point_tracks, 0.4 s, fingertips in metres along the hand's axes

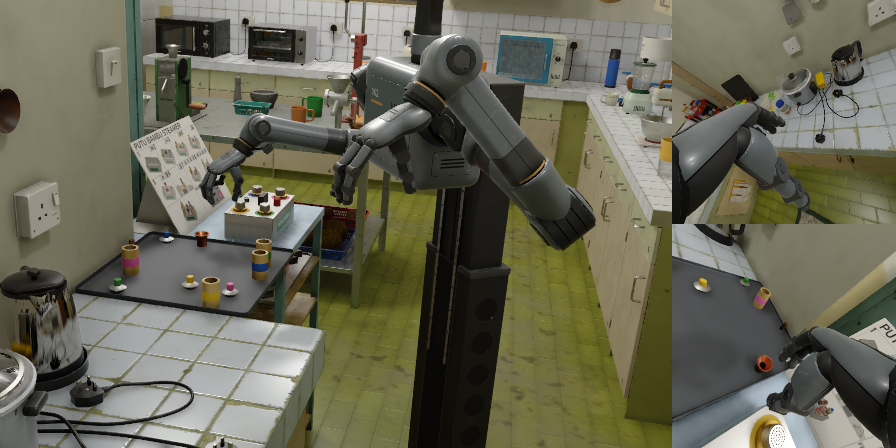R -314 -74 2142, -7 94 33, -90 8 -43, 52, tips 17 13 123, 27 81 125, 6 81 125, -13 40 67. L 59 -54 1167, -5 94 33, 92 -8 38, 96, tips 17 13 122, 29 -106 123, 6 -107 125, -18 -107 121. Base. Camera 791, 5 -94 -33
0: (222.9, 154.5, 2.103)
1: (234.3, 195.6, 2.157)
2: (209.4, 197.3, 2.127)
3 thumb: (0.017, 0.013, 0.123)
4 index: (0.027, 0.081, 0.125)
5 middle: (0.006, 0.081, 0.125)
6 ring: (-0.013, 0.040, 0.067)
10: (379.7, 108.9, 1.127)
11: (408.2, 185.0, 1.189)
12: (338.9, 190.0, 1.145)
13 thumb: (0.017, 0.013, 0.122)
14 index: (0.029, -0.106, 0.123)
15 middle: (0.006, -0.107, 0.125)
16 ring: (-0.018, -0.107, 0.121)
base: (0.000, 0.000, 0.000)

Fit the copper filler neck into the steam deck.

0: (203.6, 170.1, 2.080)
1: (216.5, 212.0, 2.128)
2: (190.1, 212.5, 2.110)
4 index: (0.027, 0.080, 0.125)
10: (379.7, 109.0, 1.127)
11: (408.1, 185.1, 1.189)
12: (338.8, 190.0, 1.145)
